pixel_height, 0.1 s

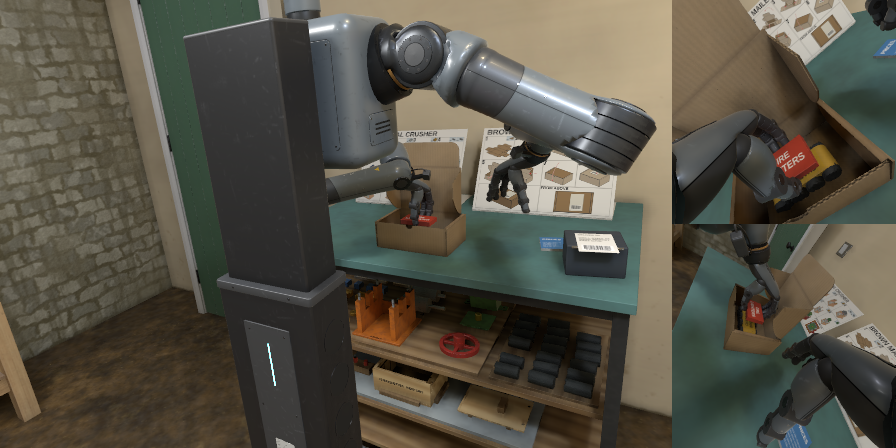R 400 331 1084, -1 100 5, -34 -5 94, 96, tips 16 -13 122, 29 105 124, 6 107 124, -18 107 121. L 204 398 1232, 0 100 1, -57 1 -82, 48, tips 17 -13 123, 26 -77 124, 6 -78 124, -15 -78 121. Base. Camera 482, -3 30 95, 99 10 0

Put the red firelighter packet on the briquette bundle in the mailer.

R507200152t500500500i500501499m500499500r500500500 L420224063500500500485t500491499i500505499m500502499r500502500
